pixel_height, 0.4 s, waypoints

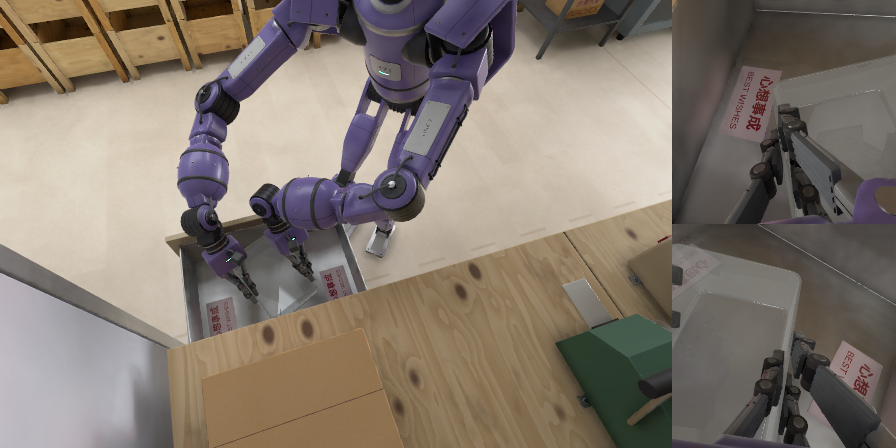R -223 946 317, 41 79 -47, -75 0 -66, 2. L -71 947 382, 37 83 -42, -76 0 -66, 2. Camera 1001, 1 87 49, 100 -1 0

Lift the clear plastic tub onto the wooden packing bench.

R236264202500539500498 L304260201500539500498
